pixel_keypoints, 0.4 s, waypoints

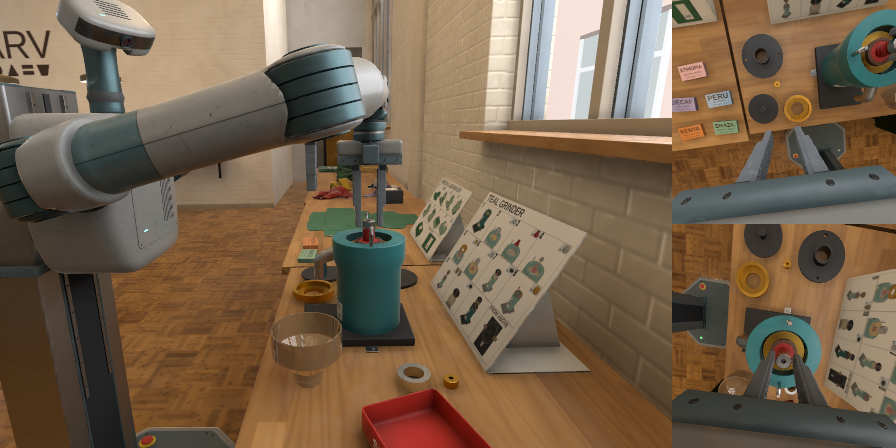R 70 -8 854, 2 97 24, 100 -2 0, 34. L -64 -103 1074, 1 97 24, 1 24 -97, 40. Base. Camera 449, -2 -97 -24

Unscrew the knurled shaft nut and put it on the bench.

R532408500523492502540493498 L474372500 B500500500
